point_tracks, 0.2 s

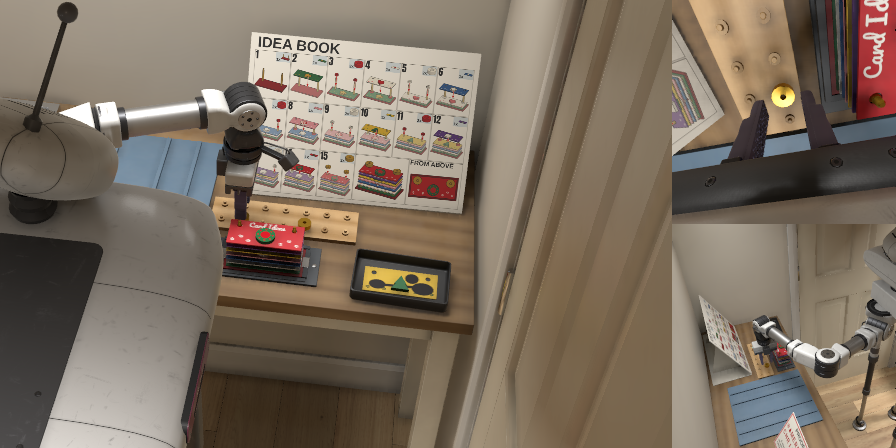R -169 -34 2017, -7 72 69, -9 69 -72, 34. Base. Camera 1434, 7 -72 -69
0: (242.5, 153.1, 1.934)
1: (243.6, 193.9, 2.037)
2: (239.2, 214.1, 1.998)
base: (0.000, 0.000, 0.000)

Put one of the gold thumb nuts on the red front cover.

0: (242.7, 158.1, 1.943)
1: (243.8, 198.5, 2.045)
2: (239.4, 218.7, 2.006)
